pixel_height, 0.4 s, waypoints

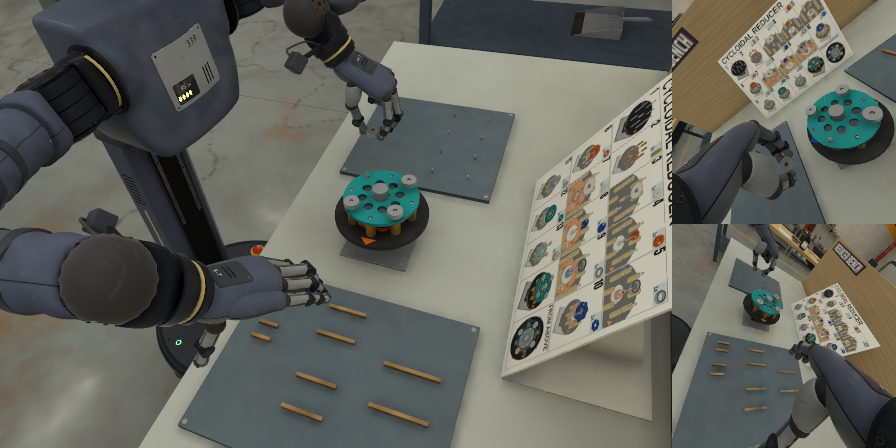R -140 514 330, 0 100 0, 78 0 63, 96, tips 15 -26 115, 21 119 115, 4 121 117, -12 121 113, -28 117 92. L 11 565 747, -1 100 0, -95 -1 33, 17, tips 15 -30 124, 24 -62 125, 6 -61 125, -10 -42 56, -22 -42 51. Base. Camera 707, -7 73 68, 100 9 0

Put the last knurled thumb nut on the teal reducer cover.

R257322192500500500500t500500500m500500500l500500500 L367138154501465500485t501488497i499506498m500506498r500500500l501500500 B500500500
